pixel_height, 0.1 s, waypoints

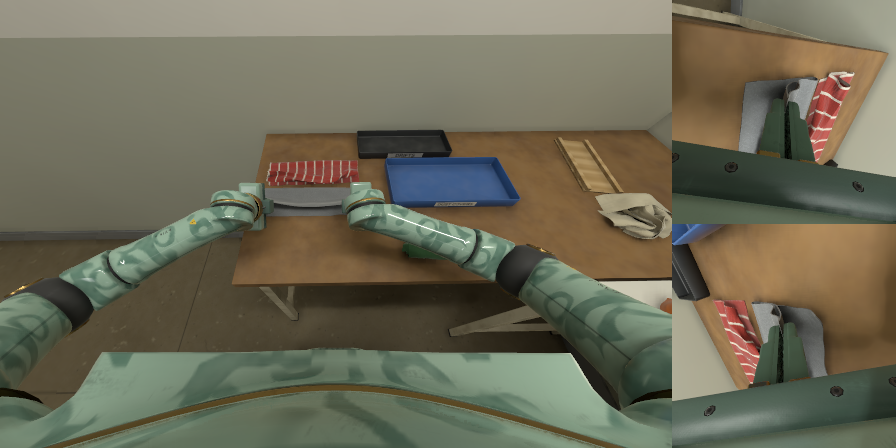R 59 508 390, 0 74 67, 3 67 -74, 2. L -201 508 388, -1 74 67, 1 -67 74, 2. Base. Head 0 58. Camera 545, 0 85 53, 100 0 0

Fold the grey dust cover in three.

R356202035500500500501 L264203035499499500499 B499500500 E500500
